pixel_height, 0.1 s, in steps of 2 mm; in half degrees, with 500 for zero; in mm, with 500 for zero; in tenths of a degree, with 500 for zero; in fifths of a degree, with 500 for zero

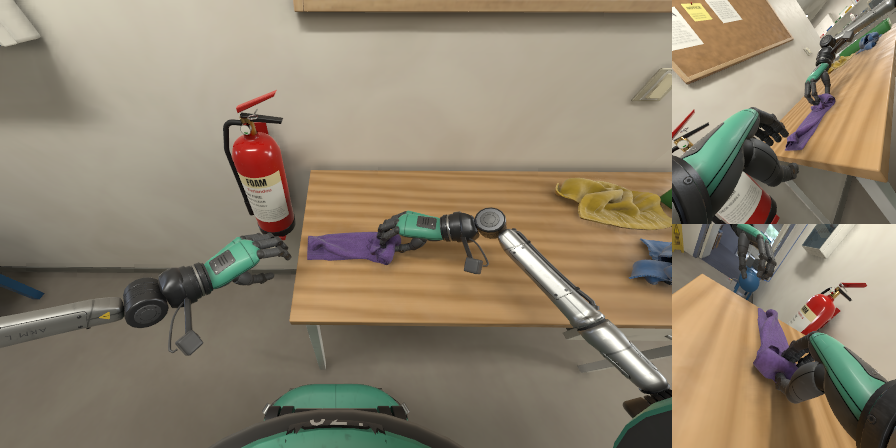R 143 476 337, -34 93 13, -87 -37 32, 14, tips 16 40 120, 21 66 124, 4 72 124, -12 70 122, -28 72 109. L -130 431 255, 47 79 38, -61 61 -51, 44, tips 15 -18 124, 21 -77 125, 4 -76 125, -12 -77 121, -27 -78 109. Base. Head 0 43. Camera 1316, 0 75 66, 100 0 0

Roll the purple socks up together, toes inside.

R389246419502500505486t500504499i500495499m500497500r500496500l500496500 L276265443500500500501t500500501m500500500r500500500l500500500 B500500500
